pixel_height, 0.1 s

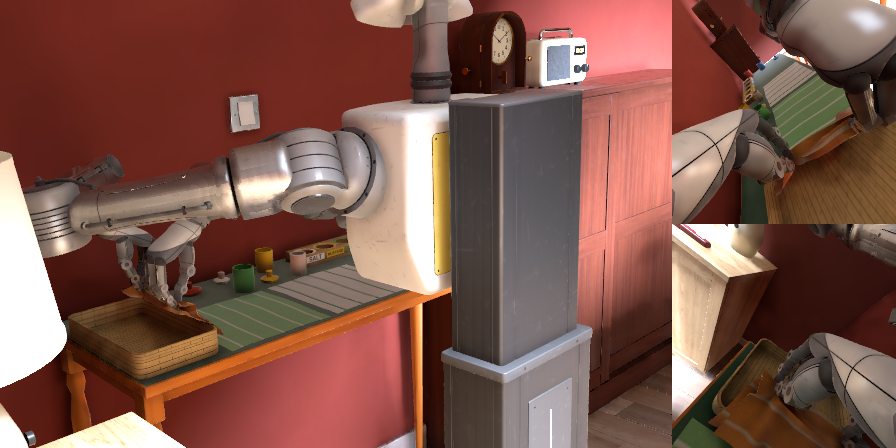R -326 491 1438, 0 100 0, -74 0 -67, 0, tips 19 50 132, 25 63 134, 5 54 134, -12 56 131. L -420 492 1544, 0 100 0, -75 0 -66, 0, tips 18 -48 133, 24 -62 134, 3 -50 134, -11 -52 131. Base. Camera 596, -1 24 97, 100 4 0

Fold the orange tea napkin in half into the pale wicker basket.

R168305094500500500500t503528484i498486494m501490495r500500500 L132290093500500500500t504468482i498516494m502508495r500498501 B500500500
